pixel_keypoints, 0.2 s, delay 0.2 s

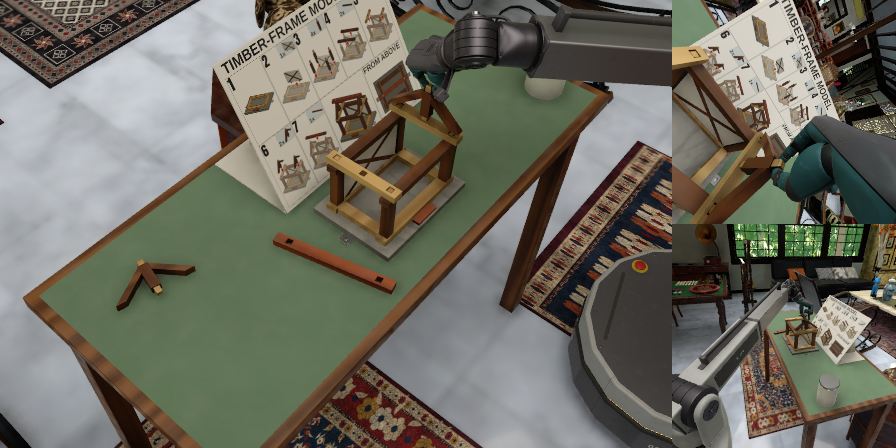R 183 -265 1426, 26 36 90, -76 -50 42, 0, tips 15 38 122, 16 61 122, 7 33 75, -8 30 68, -17 31 61. Base. Camera 1188, 0 -63 -78

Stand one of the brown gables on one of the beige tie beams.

R584241502598298502589291502t502517493i502485495m500499497r500500496l501500498 B500500500
